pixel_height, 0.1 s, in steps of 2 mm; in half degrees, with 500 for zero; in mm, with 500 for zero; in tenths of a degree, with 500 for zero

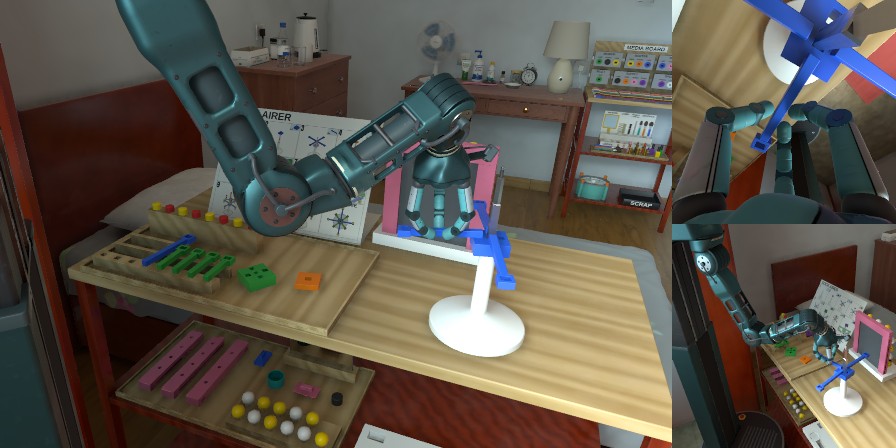R 184 368 781, 9 100 4, -16 5 -98, 19, tips 0 -23 152, 13 7 150, -13 8 149. Base. Camera 1340, 1 42 91, 100 -3 0

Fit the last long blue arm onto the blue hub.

R438229486500500500506t500499500i504502502m497502502 B500500500
